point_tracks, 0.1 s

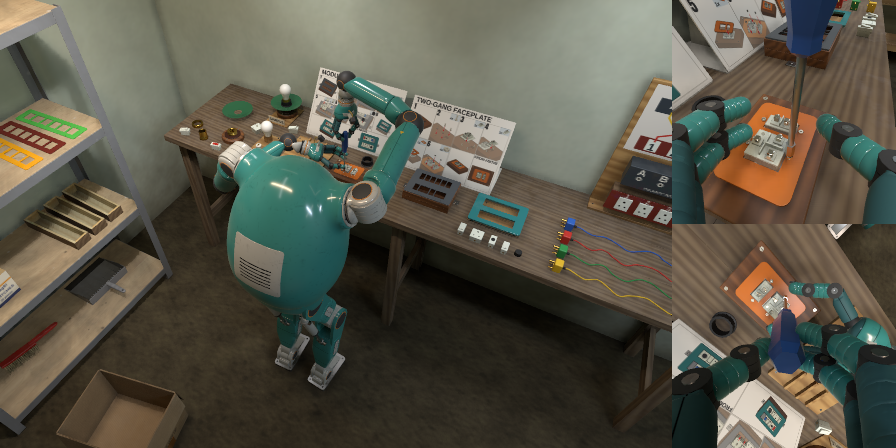R 37 -344 1855, 0 68 73, -93 27 -26, 12, tips 0 -15 145, 12 17 146, -12 12 146. L 27 -259 1956, 94 30 16, -12 74 -67, 50, tips 0 34 145, 12 -33 147, -12 -33 147. Base. Camera 2171, 0 -68 -73
0: (345.0, 108.1, 1.767)
1: (348.2, 133.6, 1.859)
2: (340.6, 135.5, 1.851)
3: (0.000, -0.015, 0.145)
4: (0.012, 0.017, 0.146)
5: (-0.012, 0.012, 0.146)
10: (314.0, 150.4, 1.936)
11: (340.7, 165.4, 1.933)
12: (342.6, 154.4, 1.979)
13: (0.000, 0.034, 0.145)
14: (0.012, -0.033, 0.147)
15: (-0.012, -0.033, 0.147)
base: (0.000, 0.000, 0.000)

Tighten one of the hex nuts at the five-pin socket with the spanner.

0: (344.4, 108.3, 1.767)
1: (345.7, 133.5, 1.860)
2: (342.4, 135.8, 1.850)
3: (0.000, 0.002, 0.137)
4: (0.012, 0.000, 0.139)
5: (-0.012, -0.001, 0.140)
10: (314.0, 150.4, 1.936)
11: (340.8, 165.5, 1.932)
12: (342.6, 154.4, 1.980)
13: (0.000, 0.035, 0.145)
14: (0.012, -0.033, 0.146)
15: (-0.012, -0.033, 0.146)
